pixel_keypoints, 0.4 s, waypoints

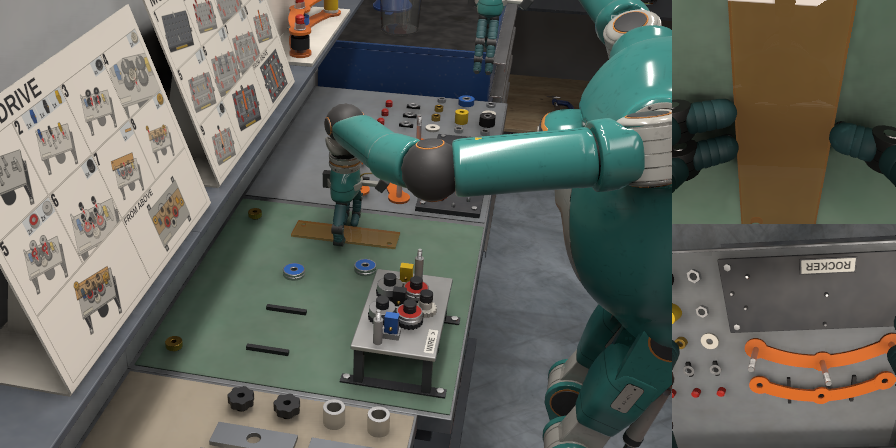R 312 -353 1880, 0 86 52, -22 50 -84, 126, tips 0 -75 146, 12 74 147, -12 74 147. L 17 20 1745, 0 85 52, -22 51 -83, 51, tips 0 34 132, 12 -33 133, -12 -34 133. Base. Camera 919, 0 -86 -52

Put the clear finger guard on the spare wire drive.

R653161500 L509417493506511497511490489t500496499i500503499m500504499 B500500500
